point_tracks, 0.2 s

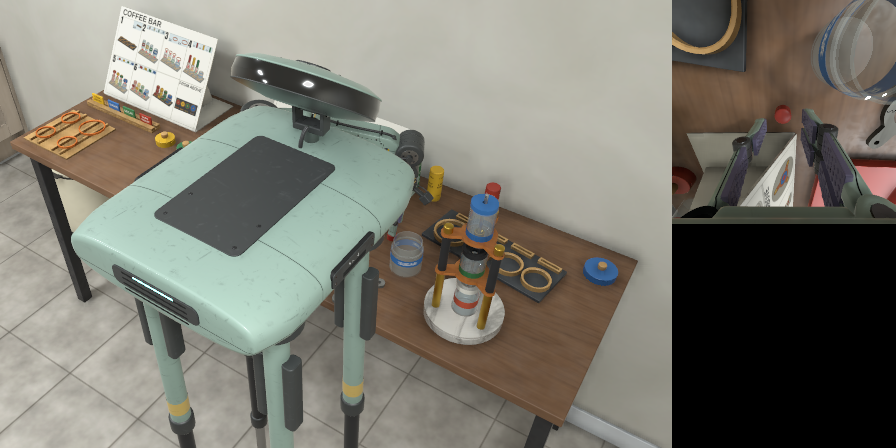R 153 -5 1813, -10 71 69, -55 54 -64, 45. Base. Camera 1253, 2 -75 -66
0: (400.5, 186.9, 1.730)
1: (399.0, 214.5, 1.834)
2: (386.8, 227.6, 1.793)
base: (0.000, 0.000, 0.000)

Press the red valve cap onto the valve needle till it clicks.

0: (399.8, 188.3, 1.733)
1: (398.7, 215.7, 1.836)
2: (386.5, 229.0, 1.796)
